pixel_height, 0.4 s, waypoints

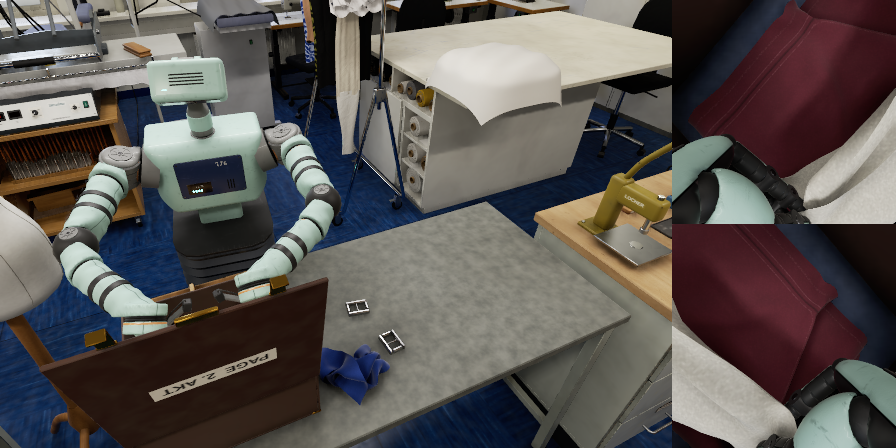R -391 830 614, -29 67 69, 27 74 -61, 0, tips 13 29 105, 18 41 105, 4 40 106. L -215 829 689, -29 67 68, -27 -74 61, 0, tips 13 -30 104, 18 -41 105, 3 -41 106. Base. Camera 935, -1 61 80, 100 2 0

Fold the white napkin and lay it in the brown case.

R172350103500500500501t506540477i496475484m501486491 L253324104500500500500t506463479i497524485m502514492 B500500500
